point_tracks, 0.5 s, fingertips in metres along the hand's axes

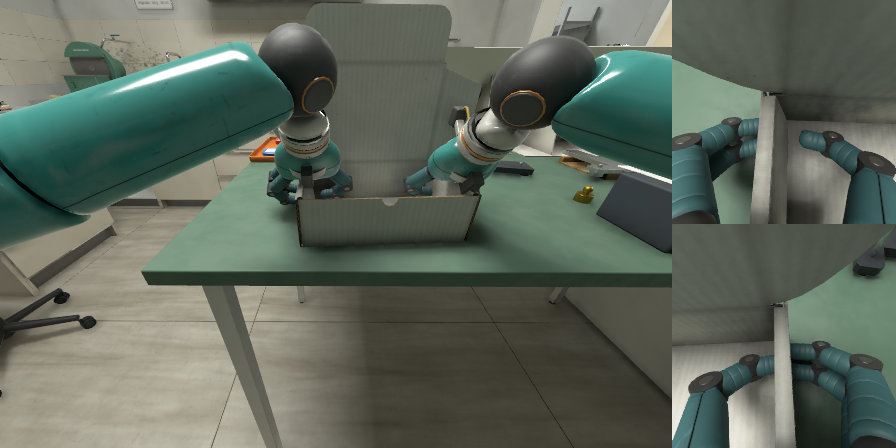R 171 -53 441, -4 30 95, 100 -2 5, 4, tips 0 -10 128, 12 12 129, -12 12 129. L -43 -48 438, -3 38 92, 100 -1 4, 32, tips 0 24 129, 12 -25 131, -12 -26 130. Base. Head 0 32. Camera 201, 0 -85 -52
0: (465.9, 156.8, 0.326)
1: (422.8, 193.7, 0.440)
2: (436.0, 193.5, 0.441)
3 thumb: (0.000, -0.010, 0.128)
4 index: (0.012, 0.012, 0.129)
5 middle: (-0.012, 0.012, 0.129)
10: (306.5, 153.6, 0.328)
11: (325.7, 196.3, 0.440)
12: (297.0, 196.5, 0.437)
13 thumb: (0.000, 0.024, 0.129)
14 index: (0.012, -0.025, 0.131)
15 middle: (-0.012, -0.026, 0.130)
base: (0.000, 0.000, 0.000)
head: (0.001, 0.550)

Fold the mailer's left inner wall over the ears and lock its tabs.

0: (463.1, 169.8, 0.335)
1: (423.0, 202.7, 0.449)
2: (433.6, 202.5, 0.450)
3 thumb: (0.000, -0.001, 0.123)
4 index: (0.012, 0.003, 0.126)
5 middle: (-0.012, 0.003, 0.126)
10: (310.2, 155.3, 0.332)
11: (325.2, 198.5, 0.443)
12: (297.6, 197.5, 0.440)
13 thumb: (0.000, 0.023, 0.130)
14 index: (0.012, -0.023, 0.130)
15 middle: (-0.012, -0.023, 0.131)
